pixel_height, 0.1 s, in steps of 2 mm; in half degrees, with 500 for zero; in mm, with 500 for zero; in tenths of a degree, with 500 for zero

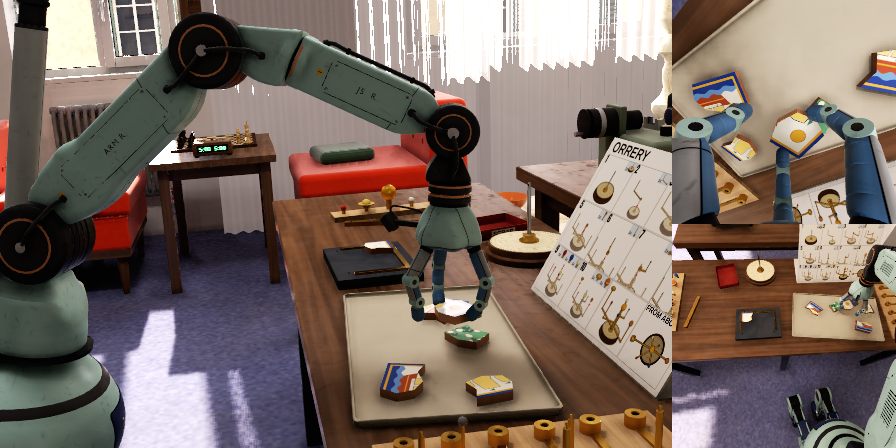R 132 400 1031, -7 100 -4, 84 8 54, 68, tips 0 -48 147, 34 18 148, -35 18 148. Base. Camera 1243, -2 25 97, 100 6 0

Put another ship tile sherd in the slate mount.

R432291422500505500485t500500500i493500499m508499499
